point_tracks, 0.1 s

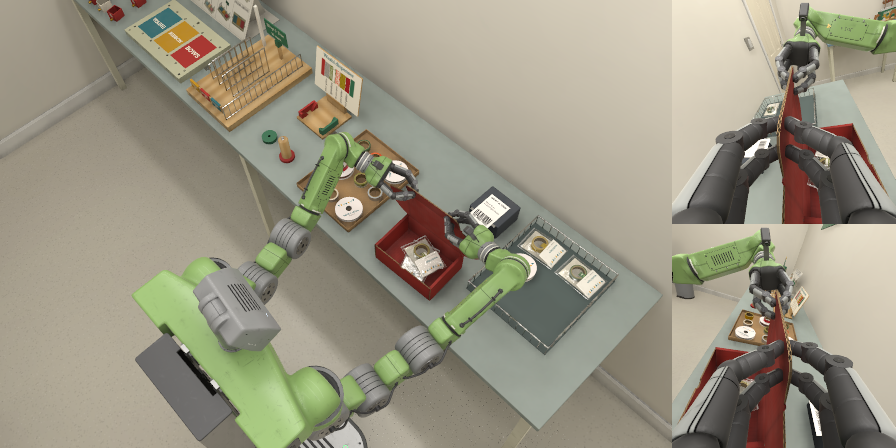R 327 -8 1748, -47 -52 72, 70 -71 -6, 0, tips 19 -5 146, 18 8 146, -18 6 146, -18 -7 146. L 223 -93 1811, 84 53 -6, -54 84 -4, 0, tips 19 6 145, 18 -8 146, -18 -6 146, -18 7 146. Base. Camera 1789, -9 -52 -85
0: (478.0, 243.3, 1.662)
1: (448.6, 222.8, 1.748)
2: (453.6, 217.7, 1.747)
3: (0.019, -0.005, 0.146)
4: (0.018, 0.008, 0.146)
5: (-0.018, 0.006, 0.146)
6: (-0.018, -0.007, 0.146)
10: (376.5, 169.4, 1.818)
11: (409.6, 194.1, 1.810)
12: (413.2, 188.4, 1.811)
13: (0.019, 0.006, 0.145)
14: (0.018, -0.008, 0.146)
15: (-0.018, -0.006, 0.146)
16: (-0.018, 0.007, 0.146)
base: (0.000, 0.000, 0.000)

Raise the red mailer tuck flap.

0: (476.4, 245.9, 1.663)
1: (447.4, 225.7, 1.751)
2: (451.8, 220.1, 1.748)
3: (0.019, 0.011, 0.137)
4: (0.018, -0.016, 0.133)
5: (-0.018, -0.018, 0.132)
6: (-0.018, 0.016, 0.133)
10: (374.7, 171.7, 1.820)
11: (407.6, 196.5, 1.815)
12: (411.3, 190.7, 1.812)
13: (0.018, -0.008, 0.138)
14: (0.018, 0.015, 0.134)
15: (-0.018, 0.015, 0.134)
16: (-0.018, -0.015, 0.134)
